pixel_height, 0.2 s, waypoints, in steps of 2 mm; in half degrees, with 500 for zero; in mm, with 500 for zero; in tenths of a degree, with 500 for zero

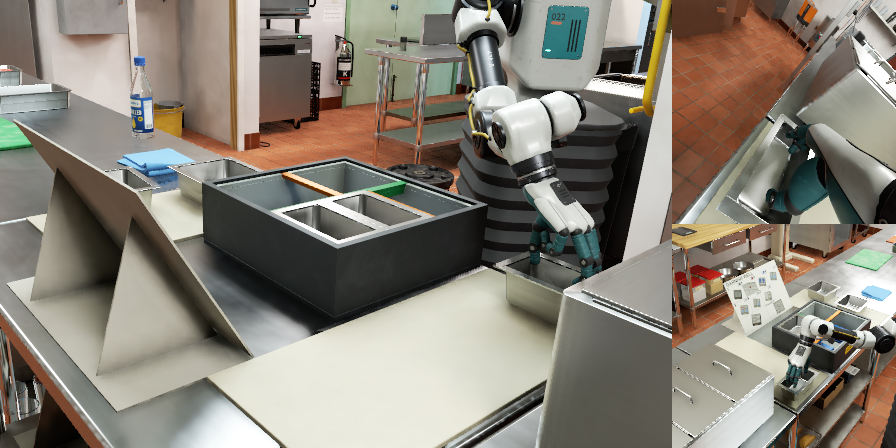R 360 413 953, -6 100 6, 69 9 -71, 75, tips 15 12 124, 22 113 121, 4 91 125, -13 108 121, -19 34 62. Base. Camera 1395, 2 35 94, 100 -4 0

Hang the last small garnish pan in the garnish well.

R552277481500500500499t501500500i500500500r500500500l500500500 B500500500
